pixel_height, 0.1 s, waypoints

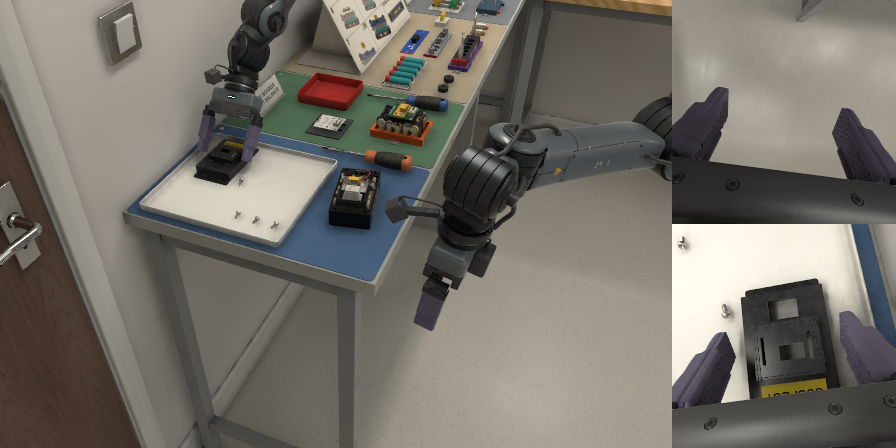R -238 703 1081, -25 76 -60, -92 0 38, 94. L 138 633 602, -12 99 9, 47 -2 88, 94. Base. Camera 742, -1 64 77, 100 1 0

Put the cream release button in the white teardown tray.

R223142056501500499500 L439293108 B500500500
